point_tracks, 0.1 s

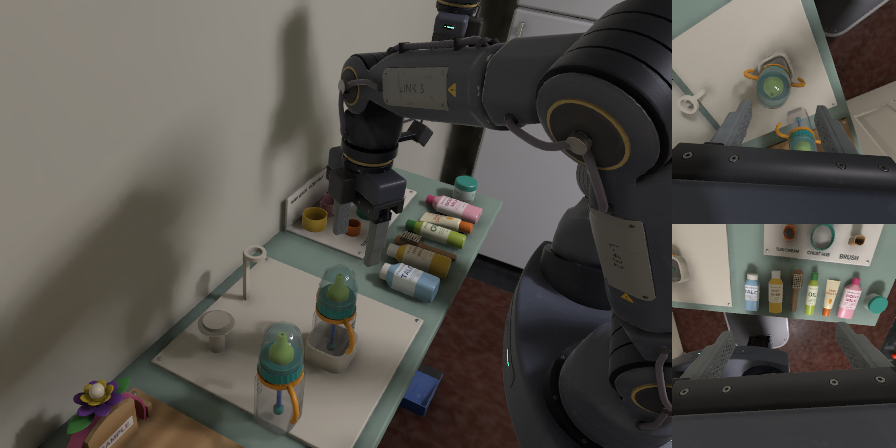R 178 -239 947, -9 83 56, 28 -52 81, 110. L 28 23 761, -9 82 56, 52 52 -68, 68. Camera 676, 9 -82 -56
0: (454.4, 9.3, 0.880)
1: (434.4, 95.3, 0.894)
2: (444.4, 71.4, 0.999)
10: (366.1, 162.0, 0.694)
11: (373.5, 257.7, 0.732)
12: (338.2, 222.9, 0.791)

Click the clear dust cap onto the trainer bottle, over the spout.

0: (454.6, 9.4, 0.880)
1: (434.4, 95.4, 0.894)
2: (444.4, 71.4, 0.999)
10: (382.0, 152.2, 0.675)
11: (389.1, 251.1, 0.712)
12: (351.7, 216.1, 0.771)
